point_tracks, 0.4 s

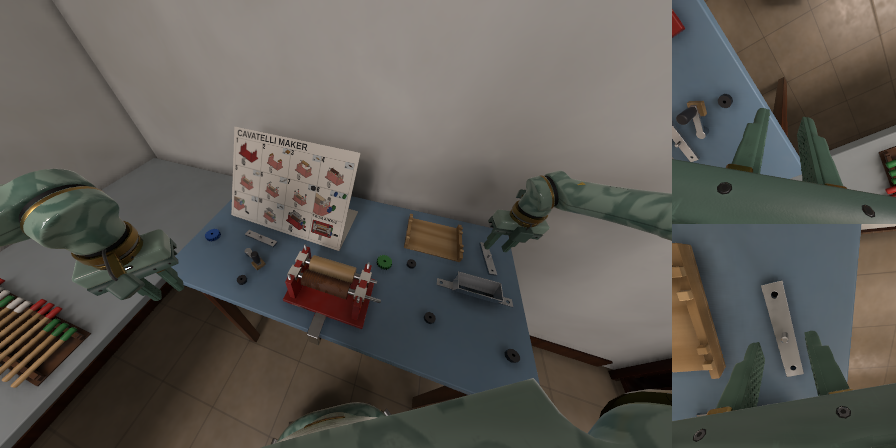R 470 64 653, -1 66 76, 98 15 -12, 39. L -318 121 419, 1 66 75, -87 38 -32, 28. Base. Camera 588, 0 -67 -74
0: (522.2, 217.1, 0.563)
1: (485.3, 243.3, 0.657)
2: (506.9, 246.6, 0.650)
10: (118.4, 250.8, 0.330)
11: (151.0, 293.5, 0.412)
12: (179.3, 281.5, 0.427)
base: (0.000, 0.000, 0.000)

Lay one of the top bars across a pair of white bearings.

0: (518.5, 222.0, 0.572)
1: (482.6, 247.2, 0.666)
2: (503.9, 250.5, 0.659)
10: (118.3, 250.9, 0.330)
11: (151.0, 293.5, 0.412)
12: (179.3, 281.5, 0.427)
